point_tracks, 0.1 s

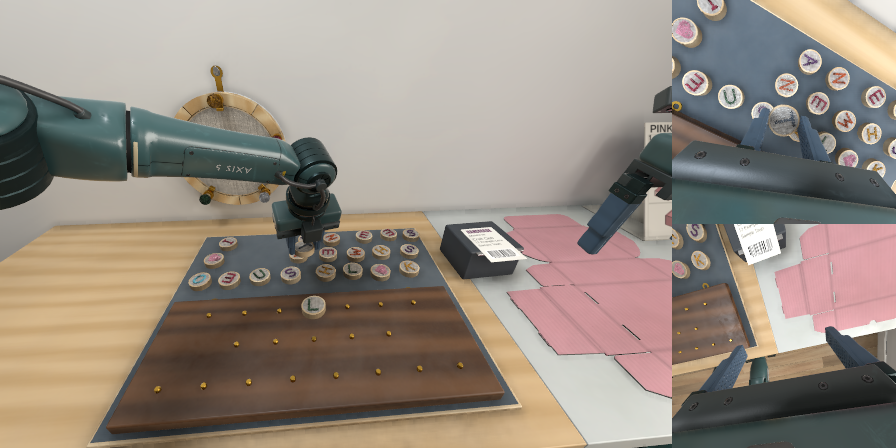R 358 18 318, 0 77 64, 100 -5 5, 110. L -64 43 546, -14 60 79, 94 -18 30, 41. Base. Camera 412, 0 -85 -53
0: (736.5, 139.2, 0.241)
1: (587.3, 240.7, 0.315)
2: (691.5, 235.3, 0.321)
10: (306.3, 205.7, 0.451)
11: (317.5, 241.2, 0.555)
12: (288.2, 247.2, 0.538)
base: (0.000, 0.000, 0.000)

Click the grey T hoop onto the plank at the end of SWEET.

10: (327.2, 213.1, 0.428)
11: (328.0, 249.5, 0.531)
12: (304.4, 257.5, 0.509)
